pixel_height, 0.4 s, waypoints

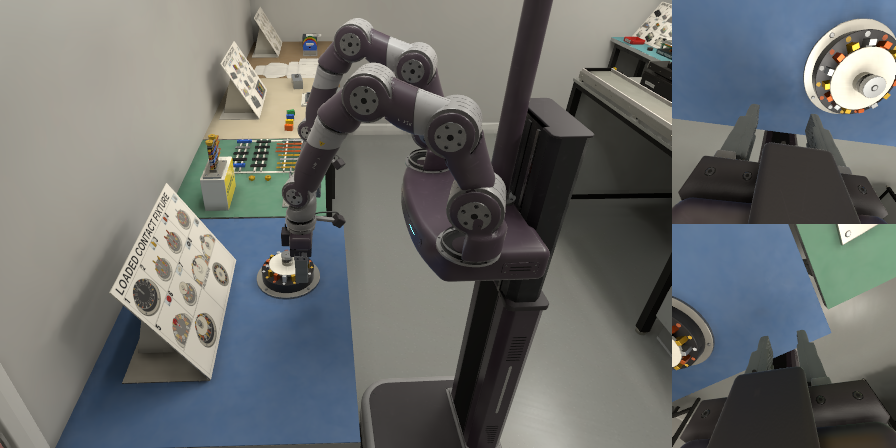R -67 756 1263, 1 100 0, 28 0 96, 33. L -80 745 906, -1 100 1, -1 -1 100, 60. Base. Camera 877, 0 56 83, 100 0 0

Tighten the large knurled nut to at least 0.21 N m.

R313196122500500500500 L314290127499500499500 B500500500
